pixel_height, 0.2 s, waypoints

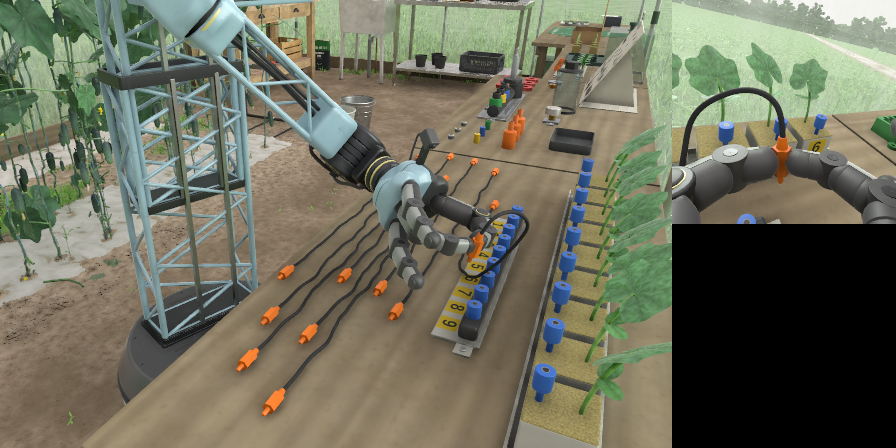R 184 343 614, 56 18 -81, -80 -16 -58, 5, tips 0 -17 158, 30 100 173, 0 12 161, -30 100 173. Base. Camera 495, 0 45 89, 100 -1 0

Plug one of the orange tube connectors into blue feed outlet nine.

R477258128499500479495t500517490i500498501m500471477r500498501 B500500500
